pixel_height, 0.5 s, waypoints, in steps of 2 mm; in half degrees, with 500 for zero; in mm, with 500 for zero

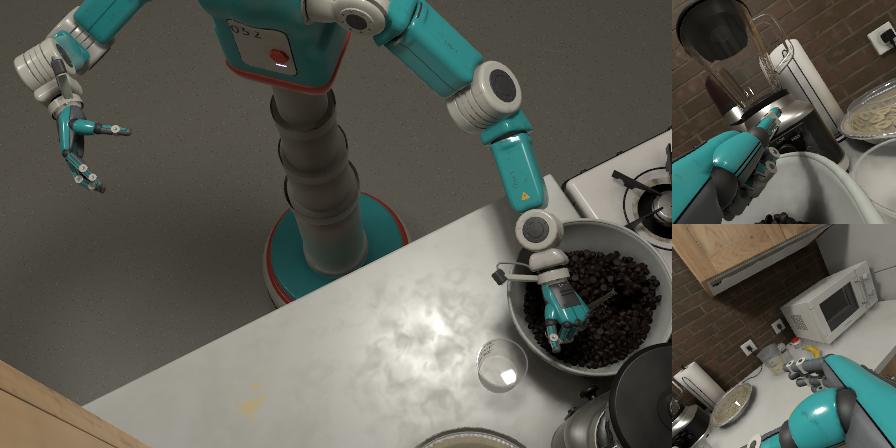R -368 936 516, 91 14 -39, -41 11 -91, 63, tips 10 -8 81, 14 69 82, 3 70 83, -8 70 80, -19 69 68. L 203 1164 315, -9 73 -67, -47 56 68, 0, tips 41 -64 52, 15 -29 38, 4 -30 37, -8 -28 31, -19 -29 32. Camera 2162, -8 91 40, 100 9 0

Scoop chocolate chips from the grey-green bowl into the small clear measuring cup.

R111157613500500500500 L547354509498497470500t501501501i500499498m500499498r500499499l500500500
